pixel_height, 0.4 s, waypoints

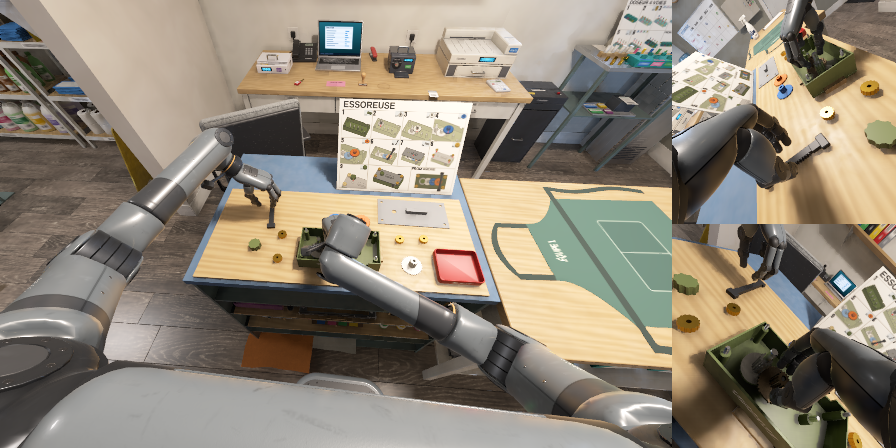R -12 584 366, 0 100 0, -19 0 98, 31, tips 16 23 124, 26 70 125, 6 70 125, -13 40 67. L -225 572 515, 0 100 0, -100 0 -7, 25, tips 17 -26 124, 25 -68 124, 6 -67 125, -13 -40 67. Base. Head 6 53. Camera 643, 0 80 60, 100 0 0

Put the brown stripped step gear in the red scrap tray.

R331243059500500500488t500506500i499493500m500495500r500500500 L264202071500500500501t500500500i500500500m500500500r500500499 B500500500
